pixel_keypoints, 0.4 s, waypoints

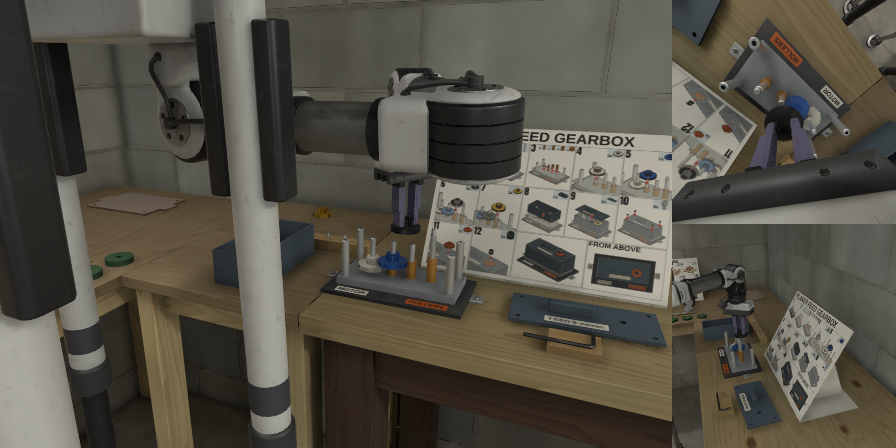R 124 -10 912, 0 95 31, -86 16 -48, 20. Base. Camera 399, -1 -95 -31

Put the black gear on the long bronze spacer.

R578405482580504478570508488 B500500500
